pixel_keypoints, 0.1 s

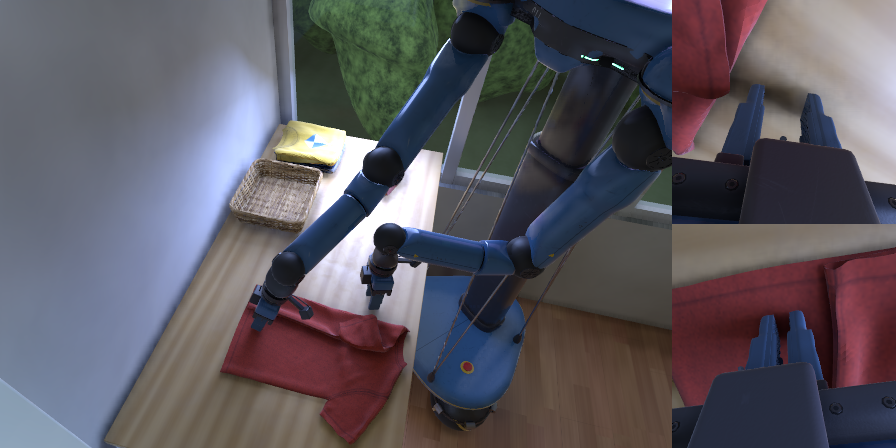R -193 247 1130, -40 66 63, 20 -61 77, 11. L 97 197 1186, -12 73 68, -10 -69 72, 34. Base. Camera 1036, 3 -66 -75

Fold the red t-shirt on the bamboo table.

R437606502420654499426637504 L544565499534598499537622499 B500500500
